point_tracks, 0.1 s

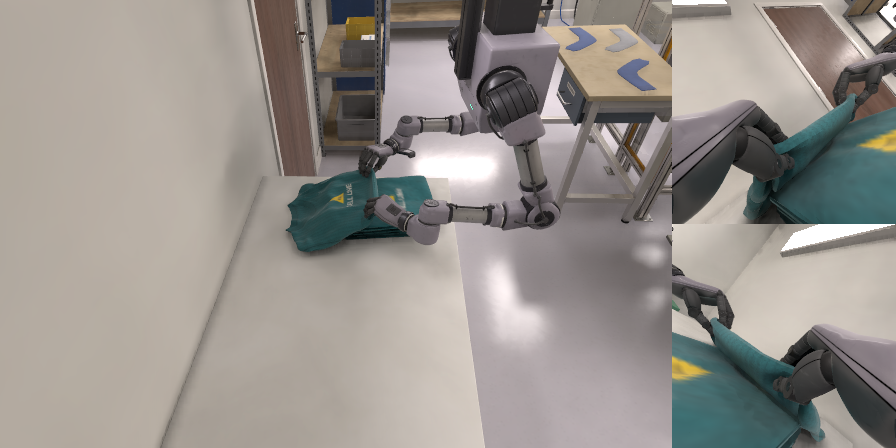R 117 -182 1622, -49 87 3, -54 -27 -80, 3, tips 16 39 124, 21 57 126, 5 56 125, -11 54 121, -29 50 109. L 123 -47 1474, -51 13 85, 56 80 21, 3, tips 14 -37 124, 21 -54 126, 5 -55 126, -11 -53 122, -28 -48 109. Base. Camera 1868, -6 -74 -67
0: (382.9, 144.8, 1.618)
1: (368.3, 174.6, 1.631)
2: (365.4, 172.4, 1.613)
3: (0.016, 0.039, 0.124)
4: (0.021, 0.057, 0.126)
5: (0.005, 0.056, 0.125)
6: (-0.011, 0.054, 0.121)
7: (-0.029, 0.050, 0.109)
10: (394.5, 202.7, 1.372)
11: (373.7, 211.7, 1.476)
12: (370.1, 206.1, 1.471)
13: (0.014, -0.037, 0.124)
14: (0.021, -0.054, 0.126)
15: (0.005, -0.055, 0.126)
16: (-0.011, -0.053, 0.122)
17: (-0.028, -0.048, 0.109)
base: (0.000, 0.000, 0.000)

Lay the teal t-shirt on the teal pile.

0: (382.8, 145.7, 1.621)
1: (368.2, 175.3, 1.633)
2: (365.5, 173.4, 1.617)
3: (0.021, 0.081, 0.098)
4: (0.019, 0.030, 0.113)
5: (0.005, 0.042, 0.118)
6: (-0.011, 0.049, 0.120)
10: (394.6, 203.7, 1.374)
11: (373.7, 212.3, 1.477)
12: (370.4, 207.4, 1.473)
13: (0.021, -0.081, 0.099)
14: (0.019, -0.027, 0.112)
15: (0.005, -0.041, 0.118)
16: (-0.011, -0.047, 0.119)
17: (-0.029, -0.048, 0.109)
